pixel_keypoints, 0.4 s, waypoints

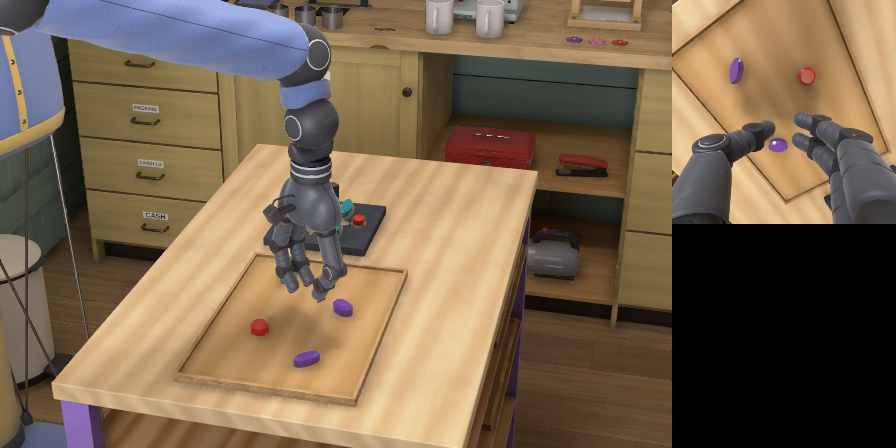R -40 89 1700, -2 88 47, -65 -37 67, 22, tips 0 -23 176, 15 22 178, -15 22 178. Base. Camera 930, -1 -89 -45

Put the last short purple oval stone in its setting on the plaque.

R468546448477666446462642452t500500500i500500500m500500500 B500500500
